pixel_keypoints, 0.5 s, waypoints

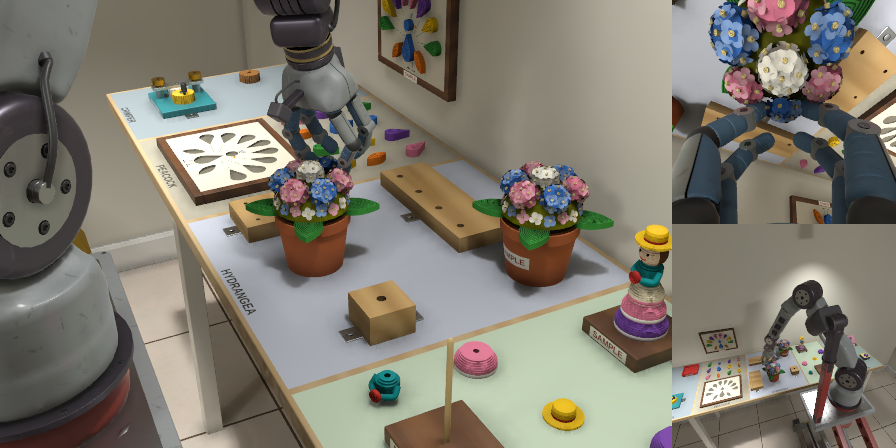R -1 -92 1090, 19 73 66, -83 -24 50, 29, tips 19 -22 147, 18 22 146, -18 17 146, -18 -18 145. Base. Camera 585, -4 -87 -48

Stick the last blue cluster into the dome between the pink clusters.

R479284500514403499481391501t500499500i500501500m500502500r500498500 B500500500
